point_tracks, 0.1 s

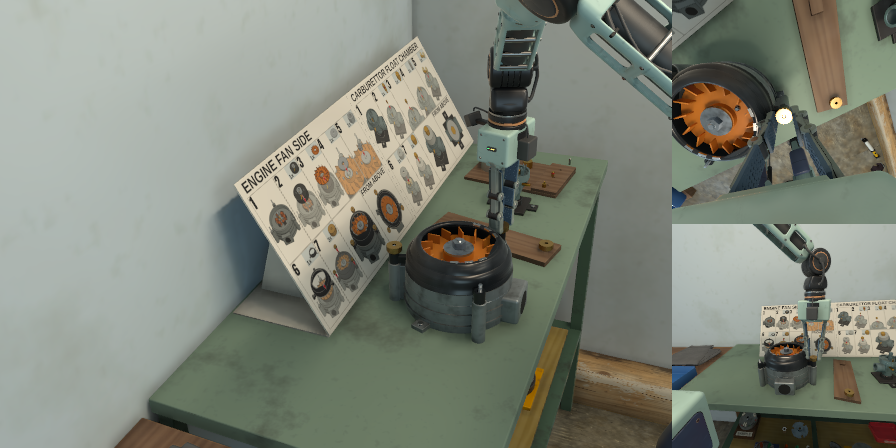R 299 -12 1347, 6 87 50, 65 -41 64, 26. Base. Camera 807, -6 -87 -50
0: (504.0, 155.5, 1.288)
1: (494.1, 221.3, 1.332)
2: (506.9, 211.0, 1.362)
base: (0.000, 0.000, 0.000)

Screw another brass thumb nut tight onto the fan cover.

0: (504.0, 155.5, 1.288)
1: (491.8, 223.1, 1.328)
2: (509.0, 209.4, 1.367)
